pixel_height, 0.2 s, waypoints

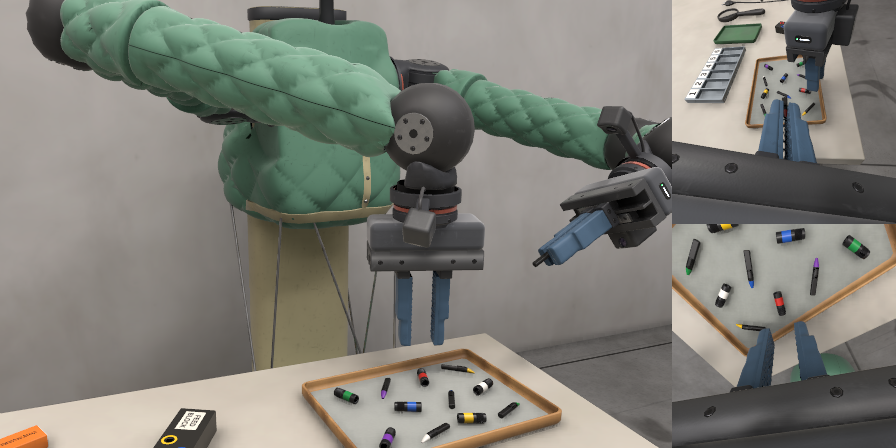R 89 262 611, 0 100 0, -100 0 -4, 22. L 228 179 625, -79 42 -44, -31 34 89, 4. Camera 311, 0 23 97, 100 0 0

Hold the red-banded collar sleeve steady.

R421330049 L556250132500500500496
